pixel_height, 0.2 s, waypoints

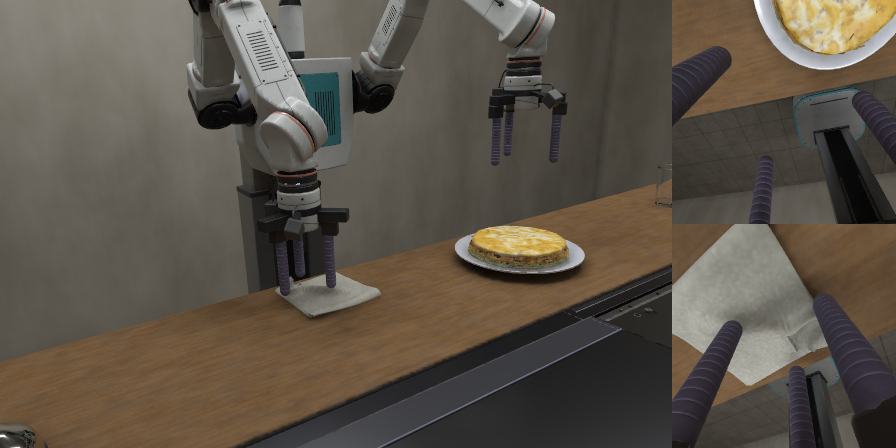R -67 333 774, 1 100 0, -70 1 -71, 72. L 362 185 1016, 0 100 0, -86 0 -51, 116. Camera 360, -1 29 96, 100 5 0

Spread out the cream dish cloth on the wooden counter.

R305285015500500500500 L518155174500500500500
